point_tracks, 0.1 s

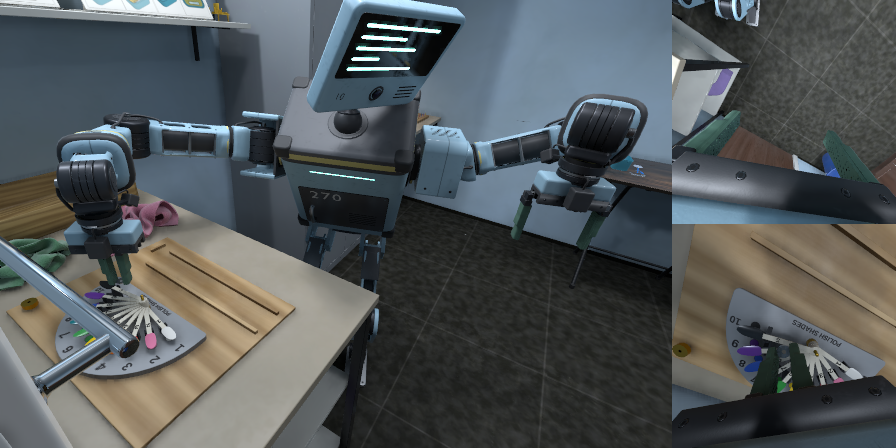R -432 107 675, -7 86 50, 99 -1 16, 16. L 409 25 647, -7 86 50, 98 15 -12, 110. Base. Camera 548, 7 -86 -50
0: (102.3, 224.8, 0.614)
1: (108.8, 276.7, 0.672)
2: (128.4, 276.1, 0.678)
10: (575.0, 177.6, 0.587)
11: (584.8, 241.1, 0.639)
12: (513.0, 230.9, 0.654)
base: (0.000, 0.000, 0.000)

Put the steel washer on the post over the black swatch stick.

0: (119.4, 232.8, 0.606)
1: (129.0, 285.5, 0.662)
2: (140.5, 283.3, 0.670)
10: (575.0, 177.6, 0.587)
11: (584.7, 241.1, 0.639)
12: (513.0, 230.9, 0.655)
